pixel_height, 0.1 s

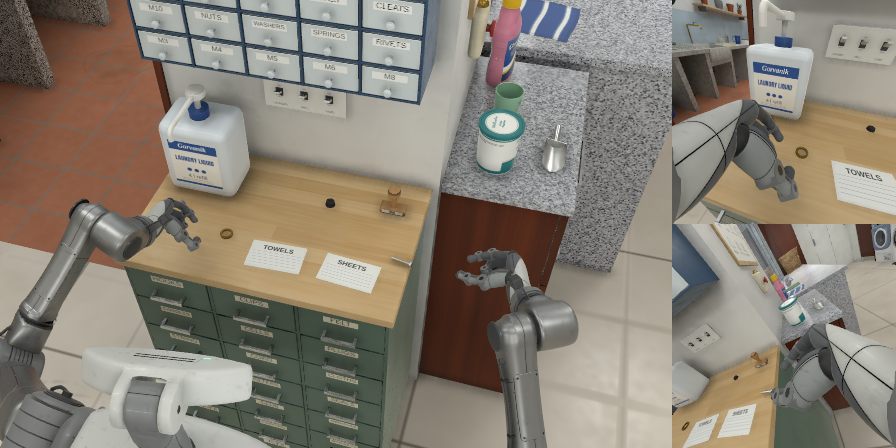R 236 1097 888, -77 43 48, 55 5 83, 18, tips 15 26 134, 16 73 135, 7 47 80, -10 44 71. L -326 1172 1060, 61 77 19, 26 4 -97, 27, tips 15 -19 122, 17 -78 124, 7 -47 80, -11 -43 71. Camera 1248, -1 74 67, 100 2 0

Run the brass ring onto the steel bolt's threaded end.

R454264116497491490497t500499500i500499500m500501500r499500500 L205228049494501512497t501496500i500500499m501500501r501500501
